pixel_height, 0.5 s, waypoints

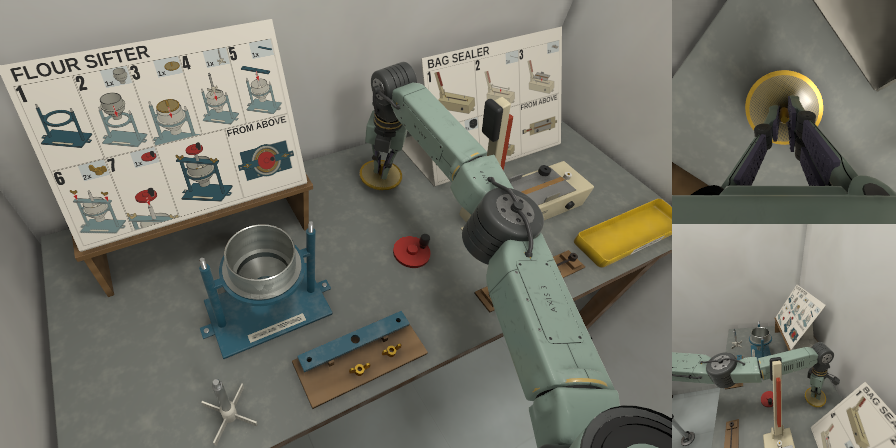R 142 717 798, 4 99 12, 95 0 -30, 10. Base. Camera 756, 3 76 65, 100 -4 0

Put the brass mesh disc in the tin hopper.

R359150141500458500490 B500500500
